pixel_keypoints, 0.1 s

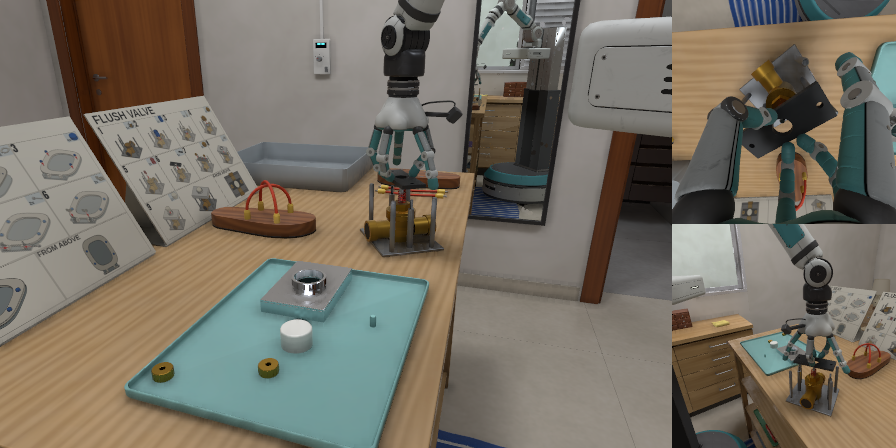R 127 -101 920, 1 94 35, -97 10 -23, 37, tips 0 -27 143, 89 -29 145, 11 24 144, -11 24 144, -98 -32 141. Base. Camera 372, -1 -94 -35

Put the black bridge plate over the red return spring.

R565341506572431504552433507t500532478i500500500m489474483r512473483l498499498 B500500500
